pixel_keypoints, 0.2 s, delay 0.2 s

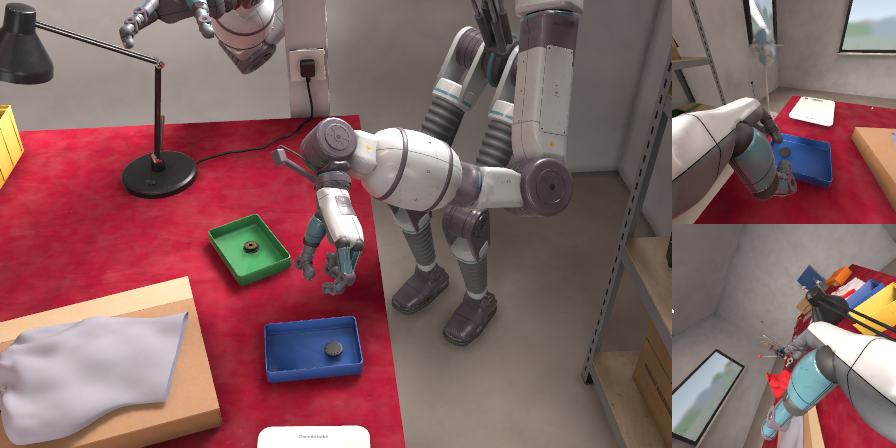R -298 -340 1328, -1 71 -70, -100 2 3, 119, tips 21 -14 152, 30 130 154, 6 130 154. L -31 107 1282, -32 92 20, -61 -37 70, 19, tips 24 -31 133, 25 -85 135, 9 -54 93. Camera 984, -3 -78 -63

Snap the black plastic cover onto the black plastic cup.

R343163500371211500294214500t500500500i500500500m500500500 L509547471493631492508645498t500500500i500500500m500500500
